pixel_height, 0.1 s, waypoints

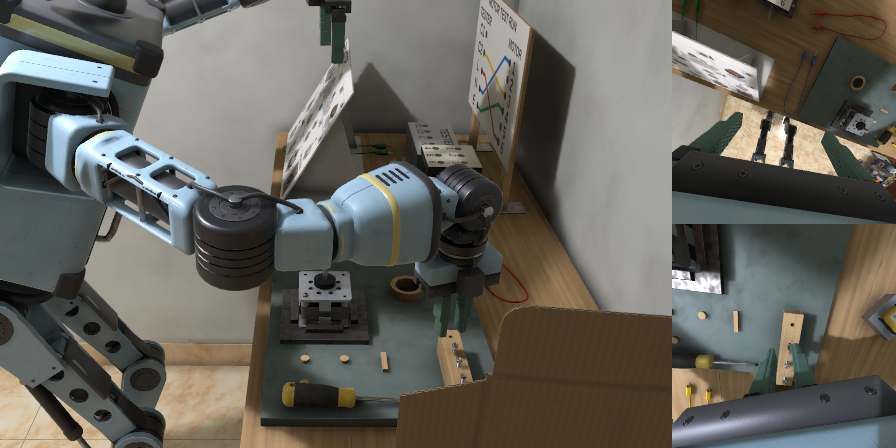R 184 630 850, 0 100 1, 93 -1 36, 21. L 1 358 1317, 0 100 0, 19 0 -98, 110. Base. Camera 734, 1 48 88, 100 -3 0

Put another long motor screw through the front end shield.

R456327102499490499500 L330046376500500500500 B500500500
